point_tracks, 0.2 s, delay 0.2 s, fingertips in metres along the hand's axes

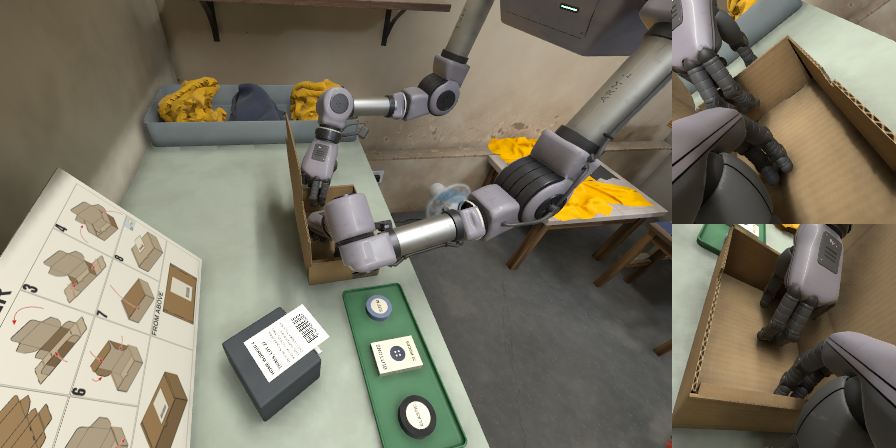R -34 -76 815, -10 66 74, -26 70 -66, 44, tips 15 19 124, 23 74 125, 5 82 125, -11 34 56, -27 38 58. L -9 53 730, -7 71 70, 29 69 -67, 51, tips 14 -12 124, 24 -80 125, 5 -77 125, -11 -41 62, -27 -38 56. Base. Camera 566, 7 -71 -70
0: (325.4, 155.9, 0.726)
1: (325.5, 186.1, 0.836)
2: (318.3, 201.8, 0.794)
3 thumb: (0.015, 0.019, 0.124)
4 index: (0.023, 0.074, 0.125)
5 middle: (0.005, 0.082, 0.125)
6 ring: (-0.011, 0.034, 0.056)
7 little: (-0.027, 0.038, 0.058)
10: (335.0, 207.4, 0.646)
11: (335.6, 257.4, 0.706)
12: (327.0, 235.0, 0.754)
13 thumb: (0.014, -0.012, 0.124)
14 index: (0.024, -0.080, 0.125)
15 middle: (0.005, -0.077, 0.125)
16 ring: (-0.011, -0.041, 0.062)
17 little: (-0.027, -0.038, 0.056)
base: (0.000, 0.000, 0.000)

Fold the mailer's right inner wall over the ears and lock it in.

0: (327.3, 156.6, 0.728)
1: (328.3, 188.2, 0.835)
2: (322.1, 203.1, 0.793)
3 thumb: (0.015, 0.020, 0.124)
4 index: (0.023, 0.075, 0.125)
5 middle: (0.005, 0.078, 0.125)
6 ring: (-0.012, 0.047, 0.078)
10: (338.7, 214.5, 0.656)
11: (339.5, 263.1, 0.716)
12: (330.7, 240.6, 0.764)
13 thumb: (0.015, -0.014, 0.125)
15 middle: (0.005, -0.081, 0.126)
16 ring: (-0.011, -0.041, 0.064)
17 little: (-0.027, -0.038, 0.057)
base: (0.000, 0.000, 0.001)
